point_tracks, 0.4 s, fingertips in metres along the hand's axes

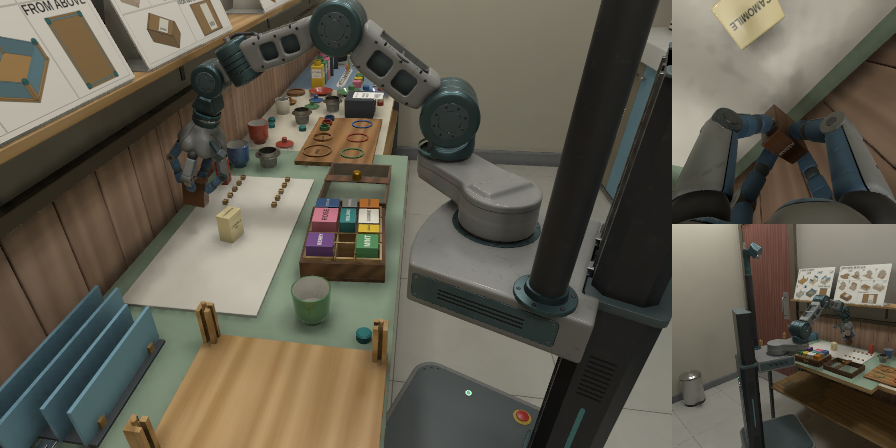R -335 -101 1092, -30 77 56, -93 -36 -2, 50, tips 0 -33 158, 22 0 155, 0 37 158, -23 0 156. Base. Camera 600, -2 -84 -54
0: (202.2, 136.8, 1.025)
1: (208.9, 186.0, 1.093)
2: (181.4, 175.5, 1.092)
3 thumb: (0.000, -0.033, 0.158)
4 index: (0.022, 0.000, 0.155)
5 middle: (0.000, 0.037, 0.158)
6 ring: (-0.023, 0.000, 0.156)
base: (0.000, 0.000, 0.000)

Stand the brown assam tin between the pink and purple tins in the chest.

0: (221.1, 123.2, 0.972)
1: (229.1, 175.2, 1.038)
2: (205.6, 168.8, 1.039)
3 thumb: (0.000, -0.021, 0.154)
4 index: (0.017, 0.000, 0.153)
5 middle: (0.000, 0.017, 0.152)
6 ring: (-0.017, 0.000, 0.152)
